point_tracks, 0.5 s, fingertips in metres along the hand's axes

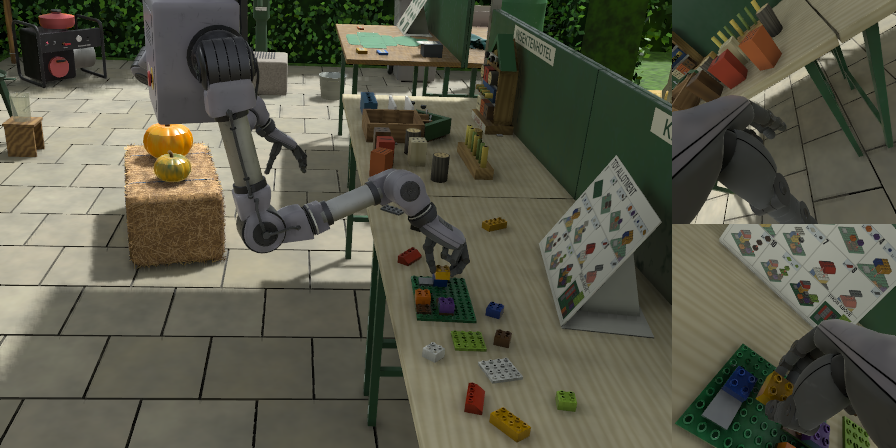R 242 101 1660, -4 91 40, 100 4 2, 25, tips 16 26 124, 22 66 125, 5 66 125, -12 43 56, -28 40 50. L -161 -172 2335, -4 91 40, -95 9 -29, 96, tips 15 12 123, 26 -105 124, 5 -106 125, -16 -106 122, -40 -102 103. Base. Camera 819, 4 -91 -40
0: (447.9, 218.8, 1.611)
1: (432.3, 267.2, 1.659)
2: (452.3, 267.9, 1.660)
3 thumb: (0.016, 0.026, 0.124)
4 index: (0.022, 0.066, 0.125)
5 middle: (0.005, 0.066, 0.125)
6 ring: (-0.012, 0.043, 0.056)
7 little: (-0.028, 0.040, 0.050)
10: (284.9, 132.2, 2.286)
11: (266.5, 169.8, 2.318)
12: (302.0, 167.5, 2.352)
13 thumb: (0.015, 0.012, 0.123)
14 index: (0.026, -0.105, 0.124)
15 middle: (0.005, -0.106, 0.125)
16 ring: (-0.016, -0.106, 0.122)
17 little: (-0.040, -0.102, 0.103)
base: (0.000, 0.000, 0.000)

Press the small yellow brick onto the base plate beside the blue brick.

0: (447.0, 230.4, 1.625)
1: (434.8, 277.9, 1.674)
2: (448.3, 278.4, 1.675)
3 thumb: (0.020, 0.059, 0.111)
4 index: (0.021, 0.049, 0.120)
5 middle: (0.005, 0.050, 0.118)
10: (284.8, 132.2, 2.286)
11: (266.4, 169.8, 2.318)
12: (302.0, 167.4, 2.352)
